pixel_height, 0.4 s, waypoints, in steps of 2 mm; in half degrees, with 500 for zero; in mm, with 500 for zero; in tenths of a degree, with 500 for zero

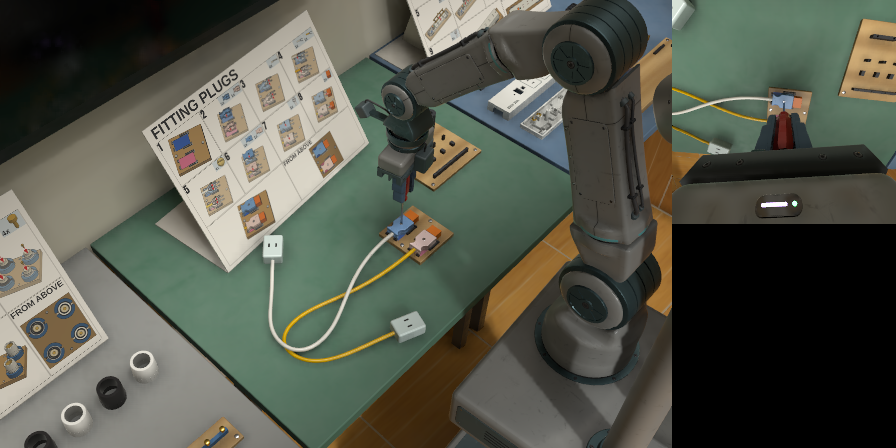R 93 1055 979, 0 100 1, 54 0 84, 20. Base. Camera 1932, -2 76 65, 100 2 0

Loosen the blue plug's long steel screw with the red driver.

R402188440500470499494 B500500500
